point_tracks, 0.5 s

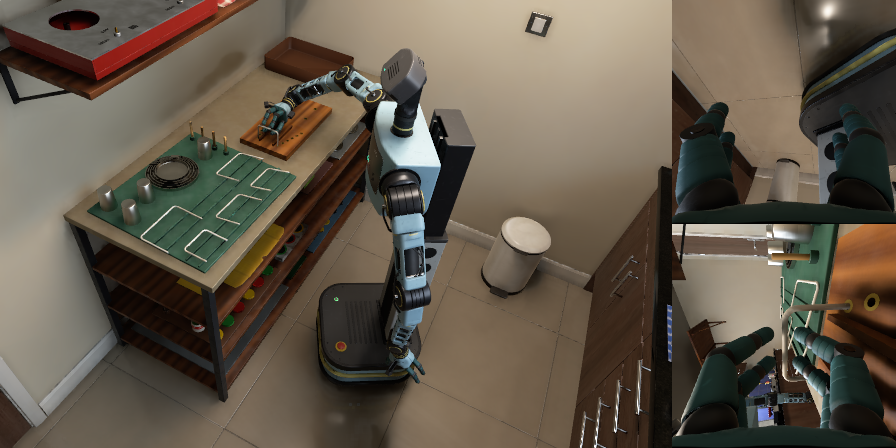R -269 -384 2000, -45 71 -54, -3 59 81, 20, tips 19 -18 131, 19 18 131, -19 18 131, -19 -18 131. L 256 532 1867, 22 62 75, -77 -37 52, 112, tips 19 66 131, 19 -66 131, -19 -66 131, -19 66 131. Base. Camera 2128, 10 -69 -72
0: (282.7, 108.8, 2.065)
1: (267.2, 122.8, 1.984)
2: (267.9, 130.2, 2.016)
3: (0.019, -0.018, 0.131)
4: (0.019, 0.018, 0.131)
5: (-0.019, 0.018, 0.131)
6: (-0.019, -0.018, 0.131)
10: (399.9, 352.4, 1.776)
11: (389.1, 357.2, 1.901)
12: (418.9, 375.4, 1.833)
13: (0.019, 0.066, 0.131)
14: (0.019, -0.066, 0.131)
15: (-0.019, -0.066, 0.131)
16: (-0.019, 0.066, 0.131)
base: (0.000, 0.000, 0.000)

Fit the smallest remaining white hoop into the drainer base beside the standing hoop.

0: (288.0, 93.1, 2.054)
1: (272.5, 106.6, 1.973)
2: (273.2, 114.3, 2.006)
3: (0.019, -0.019, 0.131)
4: (0.019, 0.019, 0.131)
10: (399.9, 352.4, 1.776)
11: (389.0, 357.2, 1.901)
12: (418.9, 375.4, 1.833)
